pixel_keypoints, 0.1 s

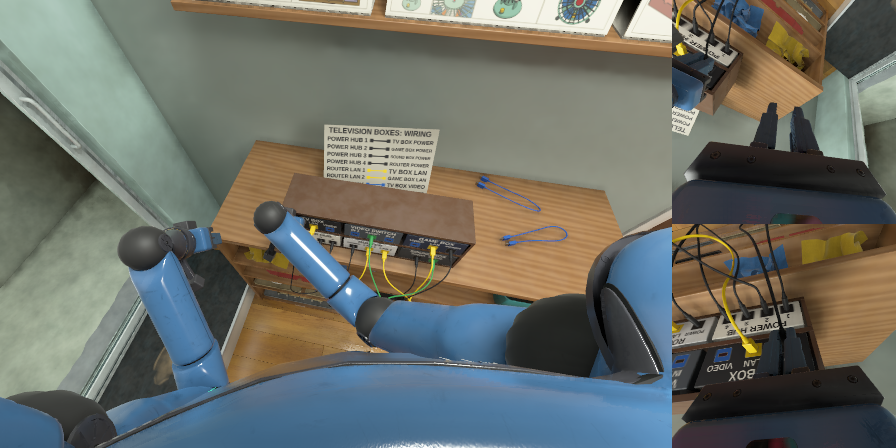R -126 16 826, 9 13 99, -98 -17 11, 10. L -314 41 682, 3 0 100, -97 22 3, 22. Base. Camera 833, 0 -53 -85

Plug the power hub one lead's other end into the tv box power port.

R448495506462503506455502504 L347527502367525501383520501 B500500500
